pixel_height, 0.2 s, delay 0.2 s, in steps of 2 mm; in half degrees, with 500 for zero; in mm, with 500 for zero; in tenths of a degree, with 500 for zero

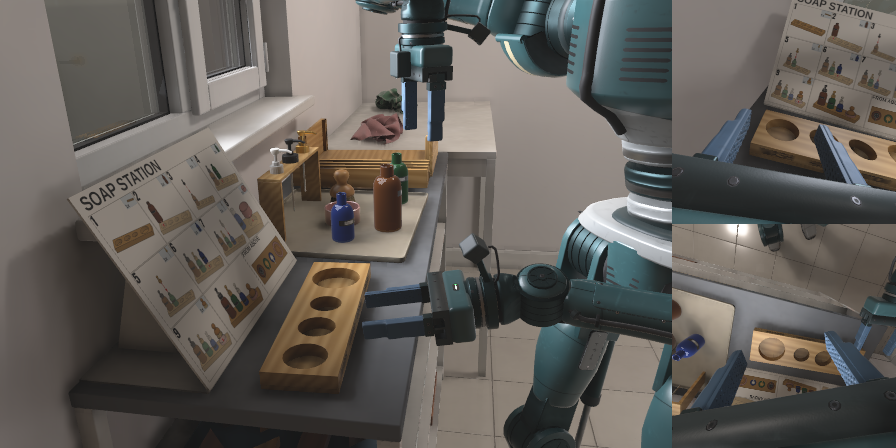R 122 188 916, 0 100 -1, 26 -1 -97, 87. L 31 379 687, -99 12 8, 8 1 100, 70. Base. Camera 1315, -2 35 94, 100 5 0

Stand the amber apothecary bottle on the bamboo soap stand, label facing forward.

R405131549501508501488 L372309469502499500500
